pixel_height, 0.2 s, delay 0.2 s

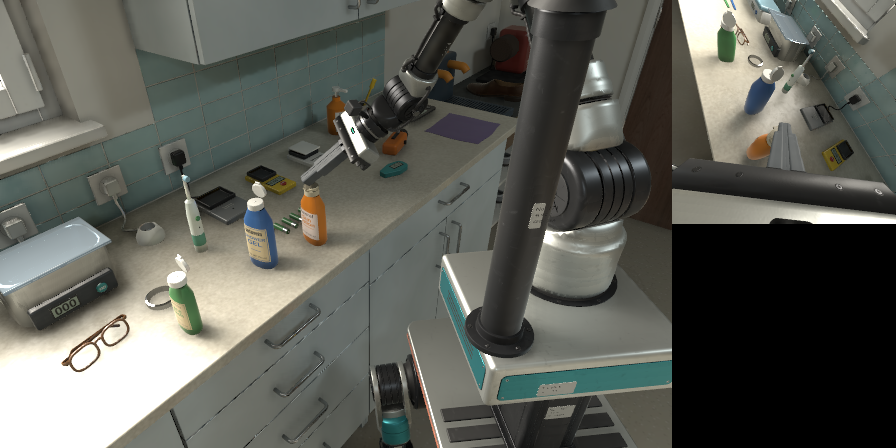R -81 509 926, -76 65 2, -27 -34 90, 0. Camera 678, -2 56 82, 100 4 0

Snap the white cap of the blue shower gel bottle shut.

R286167207503499501500
